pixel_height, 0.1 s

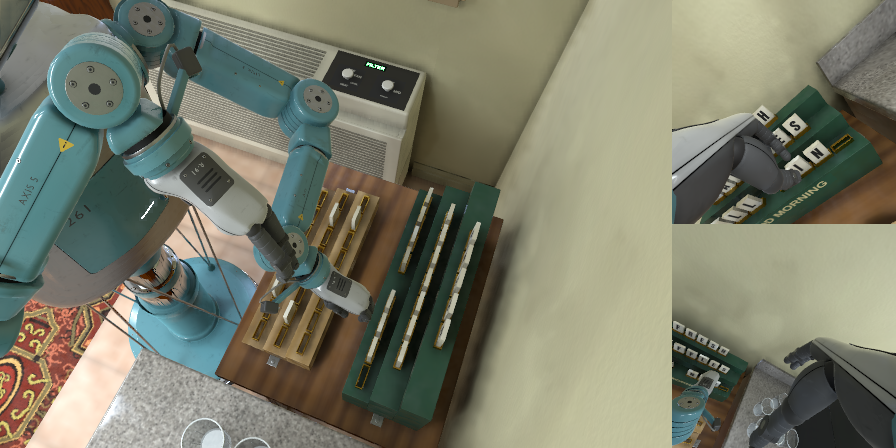R -107 512 244, 0 100 0, 80 0 -60, 96, tips 15 -12 123, 21 106 124, 4 106 125. L 16 929 279, 12 99 -5, -94 13 31, 9, tips 15 -30 125, 15 -63 126, 6 -43 73. Base. Camera 1148, -2 89 45, 100 2 0

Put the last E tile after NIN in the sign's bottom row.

R246236636 L332293216501500501501t500500500i500500500m501500501 B500500500
